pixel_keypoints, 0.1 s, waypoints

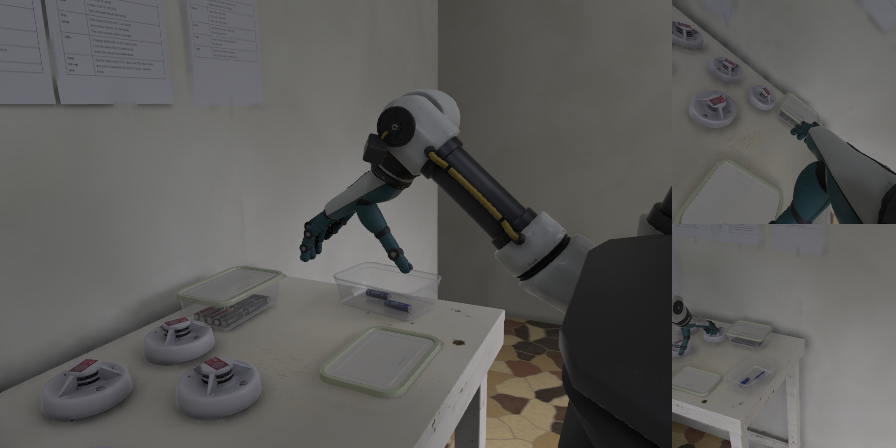R 24 59 706, 6 98 21, -85 -6 52, 96, tips 15 -31 111, 21 124 112, 4 125 113, -13 125 109, -29 119 91. Camera 344, -4 -98 -22

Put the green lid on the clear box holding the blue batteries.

R524466501566600504492584500t500500500i500500500m500500500r500500500l499502497
